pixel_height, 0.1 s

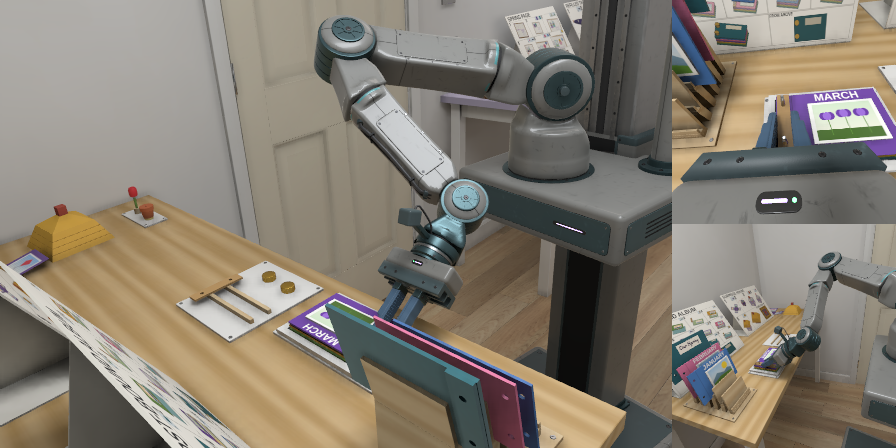R 29 473 659, -59 57 -57, -69 0 72, 19. Base. Camera 515, -4 41 91, 100 9 0

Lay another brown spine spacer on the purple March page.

R385332042500500500515
